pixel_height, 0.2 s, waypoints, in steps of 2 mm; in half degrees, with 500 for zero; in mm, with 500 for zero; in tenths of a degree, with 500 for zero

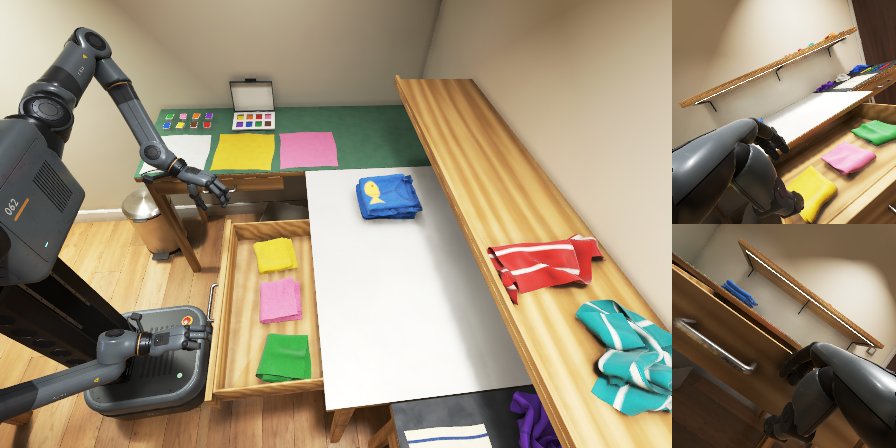R -359 1002 358, 55 82 14, 81 -57 11, 56, tips 17 10 124, 27 83 125, 6 82 125, -13 41 67. L -352 779 710, 32 91 -27, -94 33 2, 56, tips 17 -10 124, 27 -83 125, 6 -83 124, -13 -40 67. Base. Camera 1721, 4 77 64, 100 -5 0

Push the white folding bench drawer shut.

R208338359500500499502t500499500i500500500m500505500r500500500 L213203471t500500500i500500500m500500500r500500499 B500500500
